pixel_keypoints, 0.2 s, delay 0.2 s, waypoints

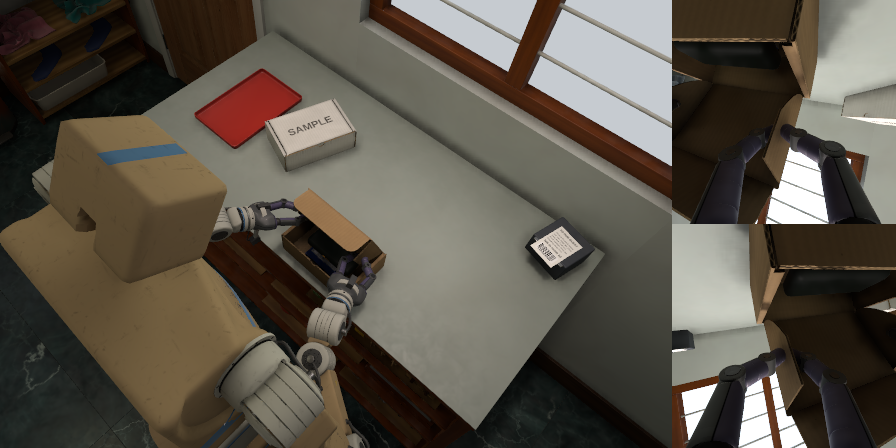R 64 87 1232, 35 -53 77, -85 -52 3, 0, tips 0 -5 145, 0 8 147. L -84 -36 1301, 83 -15 53, -51 -59 62, 0, tips 0 3 145, 0 -11 147. Base. Camera 1227, 2 -52 -85

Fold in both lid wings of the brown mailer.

R504619525524567514517562515t500514493i500471482 L419503524462486514464494514t500486493i500530481 B500500500
